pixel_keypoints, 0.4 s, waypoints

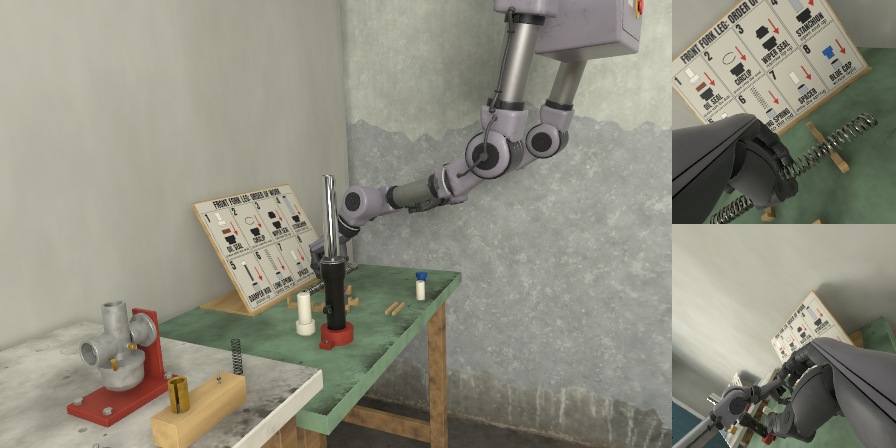R 223 -77 1403, -29 19 -94, -95 0 30, 44, tips 15 17 124, 23 76 126, 5 76 125, -11 40 66, -27 37 60. L -11 133 1234, 7 98 20, 88 4 -48, 16, tips 15 -29 124, 22 -60 126, 5 -60 125, -11 -40 59, -27 -38 54. Base. Camera 415, -6 -98 -18

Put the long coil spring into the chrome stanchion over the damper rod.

R581451500588458499563459501t500499500i500500500m500500501r500500500l500500499 L482467475498533495490532490t503478493i499513495m500510496r500499498l500498497 B500500500
